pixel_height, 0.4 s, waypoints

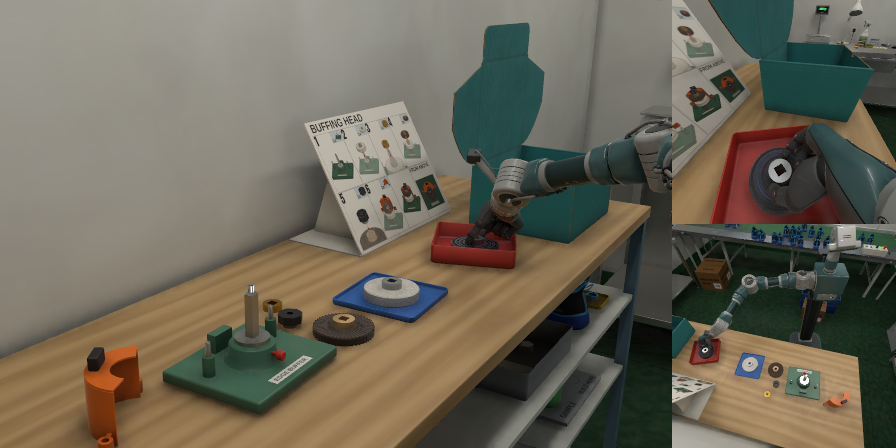R 303 497 1540, -45 82 34, 62 1 78, 27, tips 15 18 124, 15 75 125, 6 44 67, -10 41 59, -22 41 53. Base. Camera 538, 0 29 96, 100 -1 0

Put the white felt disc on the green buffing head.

R476234043500500500505t500497500i500503500m500500506r500498505l500500504 B500500500
